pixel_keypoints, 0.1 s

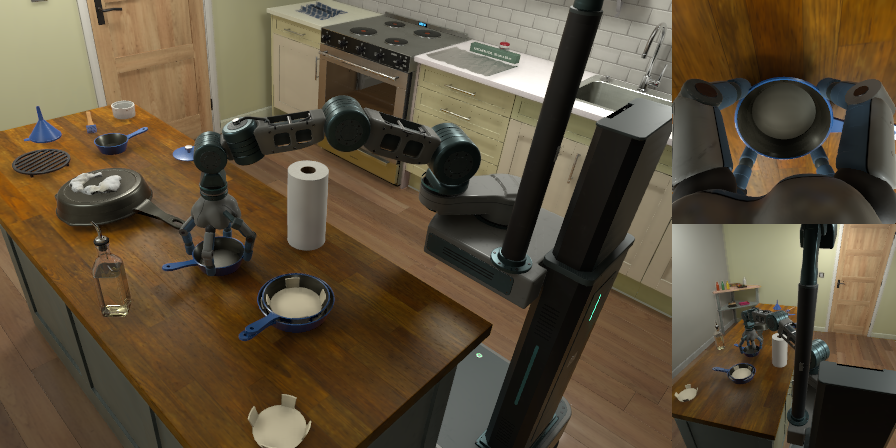R -276 65 1272, -5 82 56, -99 -10 6, 115, tips 0 -66 157, 66 0 158, 0 68 158, -68 0 157. Base. Camera 818, 5 -83 -56

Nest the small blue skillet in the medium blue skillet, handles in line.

R380466490409535490359527489t500529497i458500493m500455493r545500493 B500500500
